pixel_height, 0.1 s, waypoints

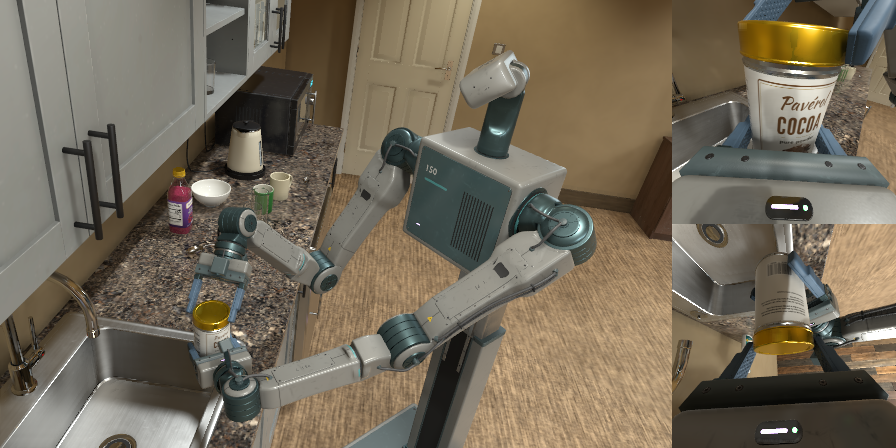R -182 766 886, -14 67 -73, 98 -1 -19, 83. L -187 870 899, -47 18 86, 88 0 48, 77. Camera 1028, 6 50 86, 99 -11 0

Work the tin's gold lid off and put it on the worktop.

R210304282500500501490 L210342159501500501490
